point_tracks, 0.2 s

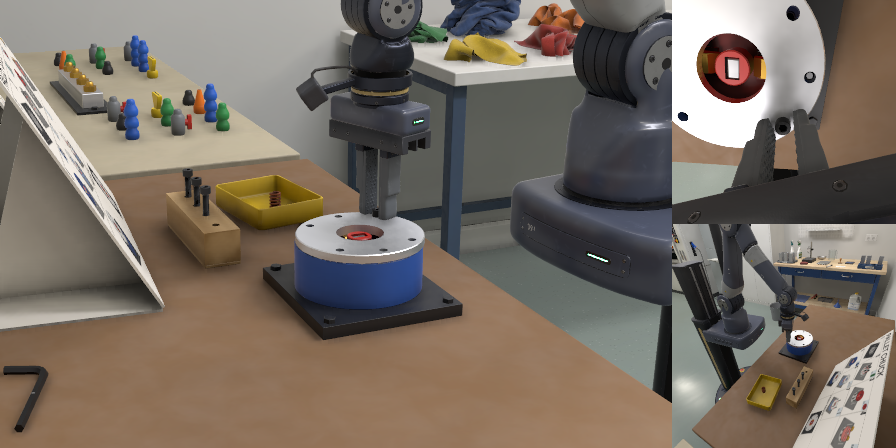R 47 -21 1232, 0 94 33, -71 -23 67, 19. Base. Camera 1329, 0 -95 -33
0: (378.6, 99.5, 1.192)
1: (389.6, 208.0, 1.219)
2: (364.3, 200.3, 1.245)
base: (0.000, 0.000, 0.000)

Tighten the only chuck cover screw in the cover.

0: (378.8, 100.0, 1.192)
1: (393.7, 206.3, 1.225)
2: (360.3, 202.9, 1.237)
